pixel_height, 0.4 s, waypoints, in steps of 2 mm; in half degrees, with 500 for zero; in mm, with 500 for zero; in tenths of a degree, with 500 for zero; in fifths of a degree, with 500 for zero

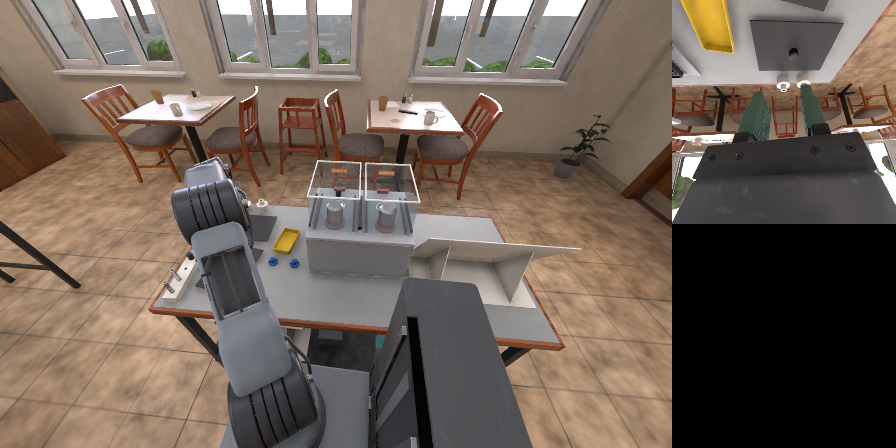R -358 537 673, -6 92 38, -99 0 -15, 38. Base. Head -83 43. Camera 1529, 0 68 73, 100 0 0

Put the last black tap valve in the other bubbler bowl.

R202228455506483502500 B500500500
